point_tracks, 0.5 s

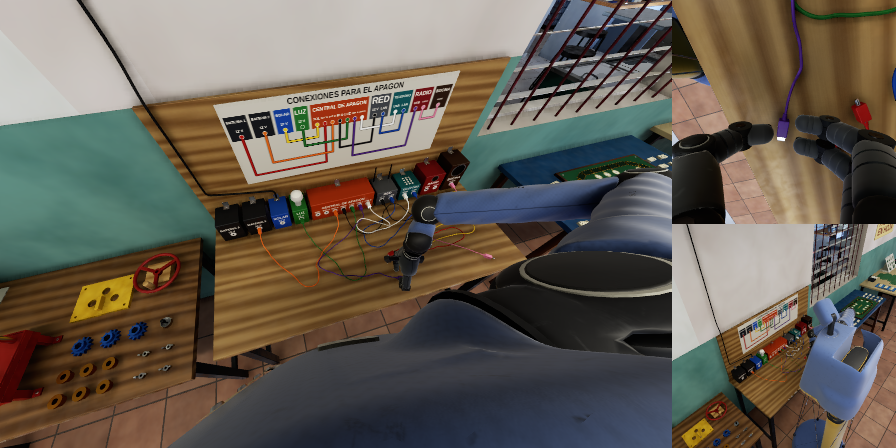R 256 203 891, 2 59 81, 5 -81 59, 24, tips 0 -24 158, 15 22 160, -15 23 160. Base. Head -20 54. Camera 879, 0 -58 -81
0: (406.4, 260.4, 0.794)
1: (400.0, 279.4, 0.878)
2: (398.8, 269.1, 0.904)
3: (0.000, -0.024, 0.158)
4: (0.015, 0.022, 0.160)
5: (-0.015, 0.023, 0.160)
base: (0.000, 0.000, 0.000)
head: (-0.349, 0.944)

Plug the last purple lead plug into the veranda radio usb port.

0: (407.0, 260.7, 0.793)
1: (400.5, 279.7, 0.876)
2: (399.2, 269.3, 0.902)
3: (0.000, -0.023, 0.158)
